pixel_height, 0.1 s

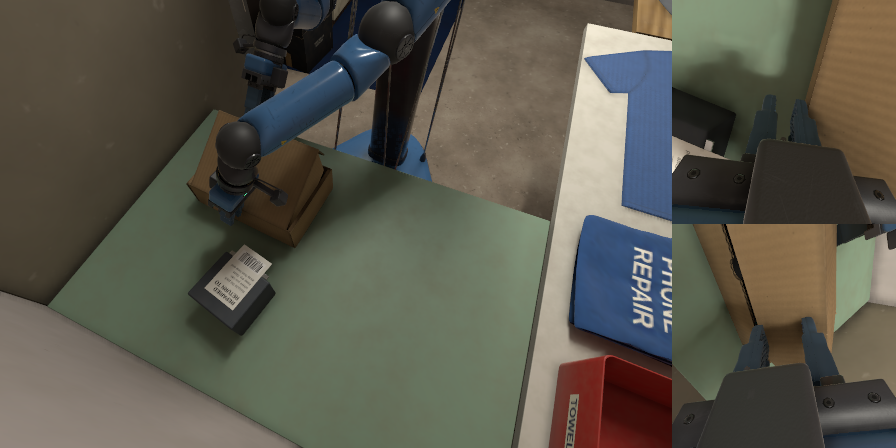R -195 553 574, -31 74 -59, -34 -67 -66, 36. L -243 624 359, -34 94 -4, 42 19 89, 17. Base. Camera 702, -2 88 47, 100 2 0

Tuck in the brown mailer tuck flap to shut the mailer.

R254118165509499495501 L230213077501500500501 B500500500
